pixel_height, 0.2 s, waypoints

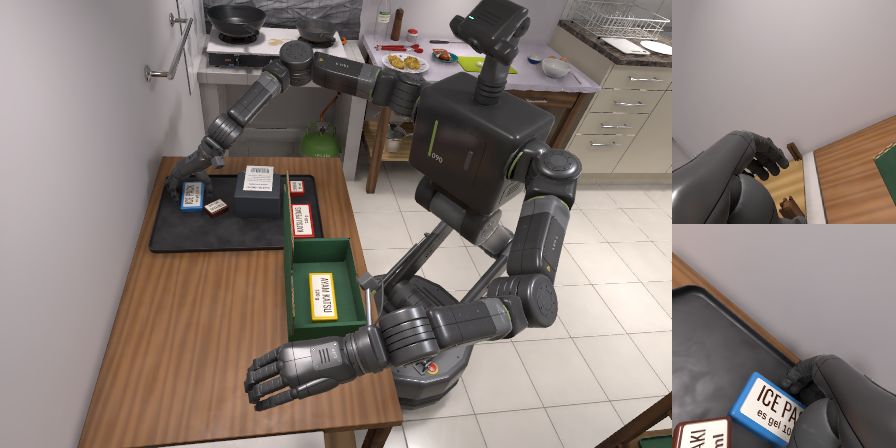R -327 780 922, 0 100 0, -98 0 -19, 73, tips 15 3 124, 21 91 125, 4 91 125, -12 91 122, -27 92 108. L -33 625 315, -47 88 2, 85 44 28, 55, tips 15 -12 124, 21 -82 125, 4 -82 125, -12 -83 122, -27 -84 109. Base. Camera 801, 7 68 73, 100 -10 0

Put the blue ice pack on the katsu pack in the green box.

R192194021500500500489t500506500i500495500m500495500r500495500l500495501 L274379176t500501500i500501499m500500500r500500500 B500500500
